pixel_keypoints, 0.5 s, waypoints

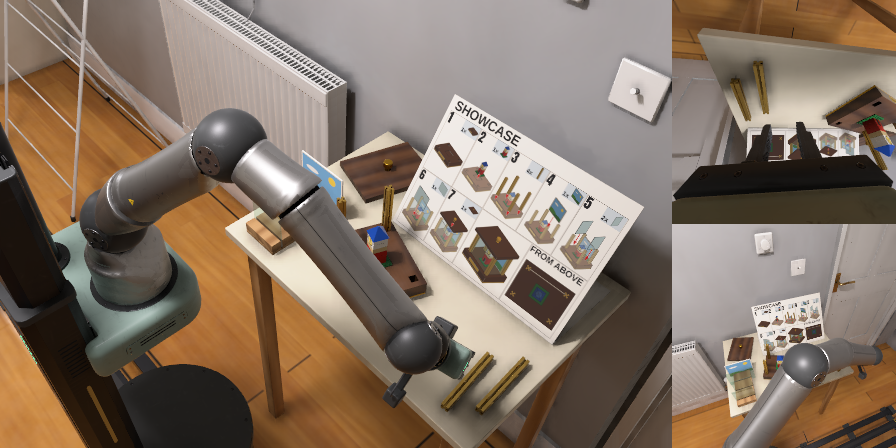R 181 205 1100, 35 19 92, -81 -43 40, 34. Camera 1850, 1 -69 -72

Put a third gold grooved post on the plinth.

R594745515632748508605719511
